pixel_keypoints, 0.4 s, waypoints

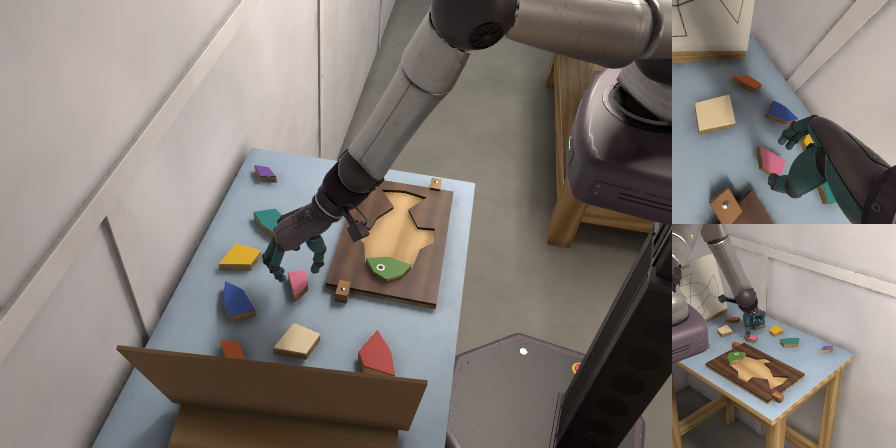R -69 83 1131, -1 70 71, -98 14 -15, 46, tips 15 16 125, 24 77 125, 6 78 125, -10 40 66, -22 39 60. Base. Camera 909, 1 -71 -71

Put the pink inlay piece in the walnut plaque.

R460511517477577514447583516t500506500i500495500m500495500r500500500l500500500 B500500500
